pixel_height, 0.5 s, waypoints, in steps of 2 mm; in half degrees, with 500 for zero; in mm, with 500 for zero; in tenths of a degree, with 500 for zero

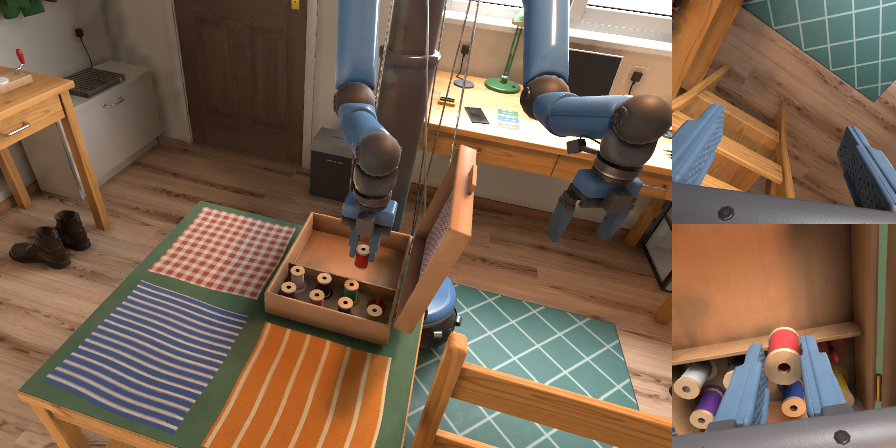R 100 581 655, 0 100 0, 96 0 -27, 29. L 487 470 618, 0 100 0, 99 0 13, 94. Base. Camera 1465, 5 62 79, 100 -8 0

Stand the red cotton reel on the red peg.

R381272440499500500489 L579231498
